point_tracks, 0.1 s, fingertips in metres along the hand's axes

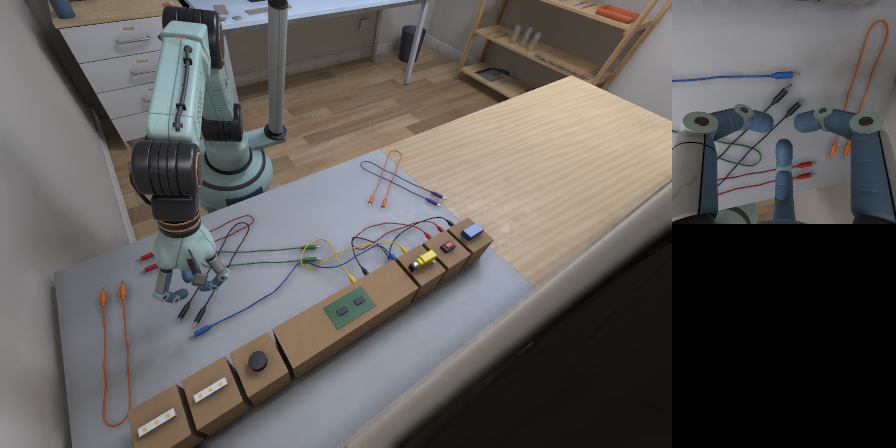R -268 120 569, -16 78 60, -98 -8 -16, 24, tips 0 -20 133, 17 10 133, -18 10 133. Base. Camera 636, 6 -63 -78
0: (182.3, 239.5, 0.497)
1: (203.7, 288.2, 0.573)
2: (178.5, 287.1, 0.566)
3 thumb: (0.000, -0.020, 0.133)
4 index: (0.017, 0.010, 0.133)
5 middle: (-0.018, 0.010, 0.133)
base: (0.000, 0.000, 0.000)

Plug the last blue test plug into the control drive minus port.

0: (191.1, 244.7, 0.500)
1: (209.2, 293.2, 0.575)
2: (184.2, 290.7, 0.569)
5 middle: (-0.018, 0.011, 0.133)
